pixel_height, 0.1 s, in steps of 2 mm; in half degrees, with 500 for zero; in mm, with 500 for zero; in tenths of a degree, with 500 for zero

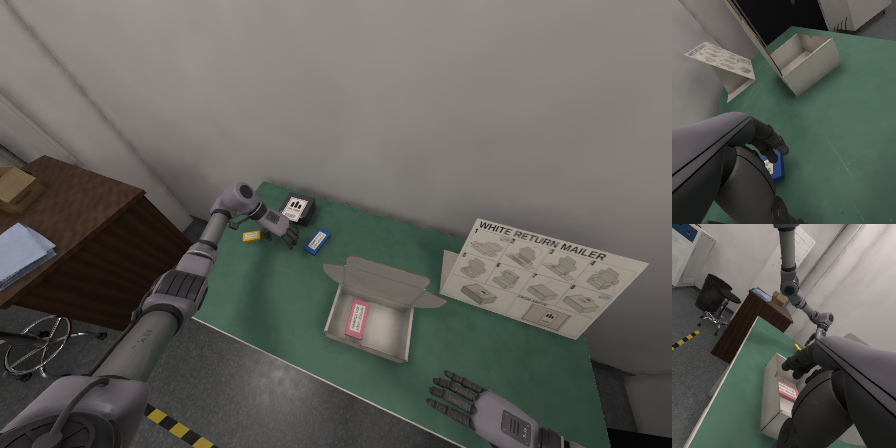R 256 625 -51, -29 94 17, -81 -34 48, 96, tips 15 -12 123, 26 106 124, 5 106 125, -16 106 122, -39 101 104. L -203 707 425, 0 100 0, -95 0 31, 76, tips 15 -1 124, 25 -92 125, 5 -92 126, -15 -92 122, -37 -91 108. Base. Camera 1649, 0 81 58, 100 0 0

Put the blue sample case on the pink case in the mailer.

R454412512500500500499t500500500i500500500m500500500r500500500l500501500 L280241471500500500501t500500500i500500500m500500500r500500500l500500500 B503521445
